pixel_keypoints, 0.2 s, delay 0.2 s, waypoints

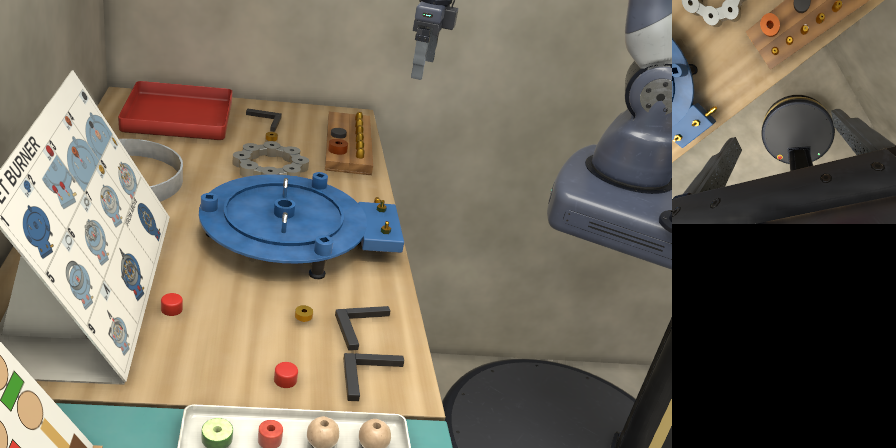R 170 -311 1434, -11 85 51, 29 -46 84, 110. Base. Camera 701, 11 -85 -51

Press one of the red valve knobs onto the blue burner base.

R590192488573301487585270489
